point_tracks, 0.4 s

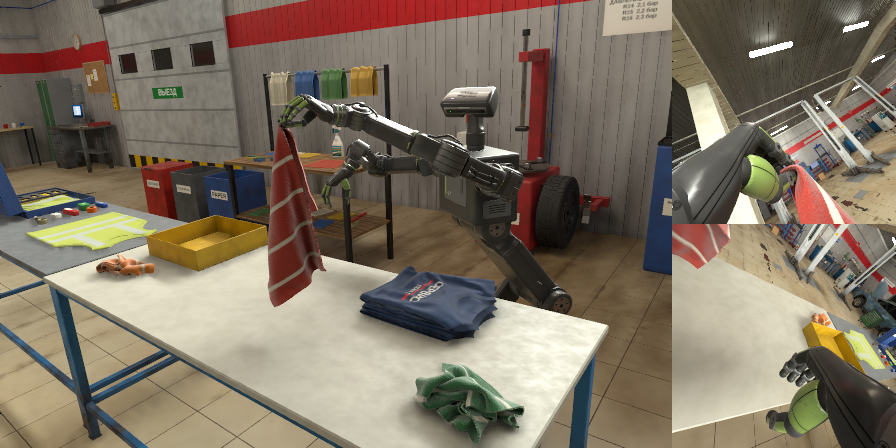R 8 -82 1939, 6 95 29, -97 13 -22, 50, tips 15 14 124, 21 79 125, 4 80 125, -13 80 122, -28 82 109. L -148 -290 1404, -82 55 -14, 47 79 39, 0, tips 17 -34 123, 22 -51 126, 3 -47 126, -12 -47 122, -27 -49 110. Base. Camera 729, -6 -96 -29
0: (335.2, 171.7, 1.904)
1: (345.7, 200.9, 1.946)
2: (328.3, 203.0, 1.931)
3: (0.015, 0.014, 0.124)
4: (0.021, 0.079, 0.125)
5: (0.004, 0.080, 0.125)
6: (-0.013, 0.080, 0.122)
7: (-0.028, 0.082, 0.109)
10: (317.7, 98.2, 1.420)
11: (284.4, 123.2, 1.408)
12: (280.8, 117.1, 1.400)
13: (0.017, -0.034, 0.123)
14: (0.022, -0.051, 0.126)
15: (0.003, -0.047, 0.126)
16: (-0.012, -0.047, 0.122)
17: (-0.027, -0.049, 0.110)
base: (0.000, 0.000, 0.000)

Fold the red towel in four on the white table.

0: (335.3, 171.7, 1.905)
1: (345.7, 201.0, 1.948)
2: (328.3, 203.1, 1.932)
3: (0.015, 0.014, 0.125)
7: (-0.027, 0.082, 0.109)
10: (315.0, 95.9, 1.442)
11: (281.8, 120.1, 1.430)
12: (278.3, 113.9, 1.423)
13: (0.019, -0.066, 0.108)
14: (0.018, -0.028, 0.115)
15: (0.005, -0.037, 0.120)
16: (-0.012, -0.048, 0.122)
17: (-0.028, -0.049, 0.109)
